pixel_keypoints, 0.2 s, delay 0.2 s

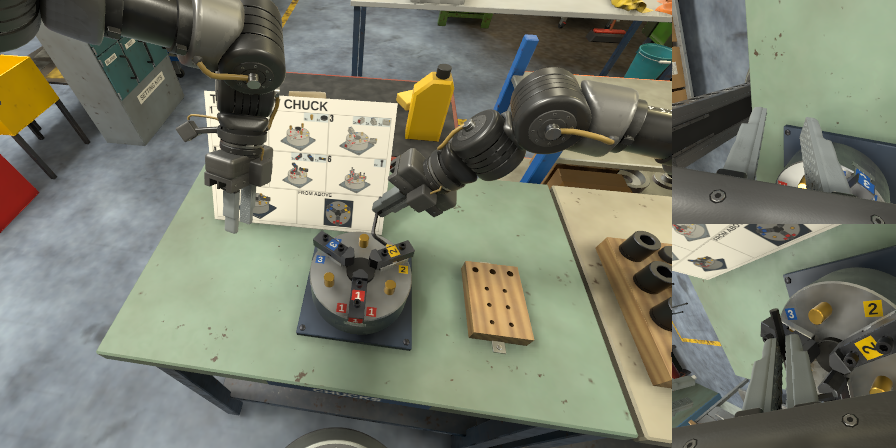R 84 -30 600, -60 37 71, 76 52 37, 6. L -161 -6 548, -17 87 46, 35 -38 86, 30. Base. Camera 648, 0 -62 -78

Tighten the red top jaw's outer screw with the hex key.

R565441457505473459513483458 L403375507420481482419494473 B500500500
